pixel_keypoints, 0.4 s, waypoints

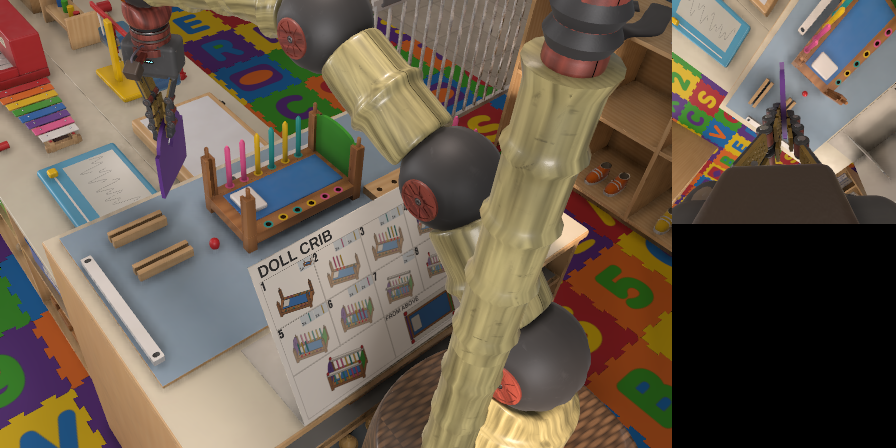R -311 -177 1226, -5 71 70, 99 14 -7, 6. Base. Camera 1037, 5 -71 -70

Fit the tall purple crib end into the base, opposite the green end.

R356240483357330481368327487
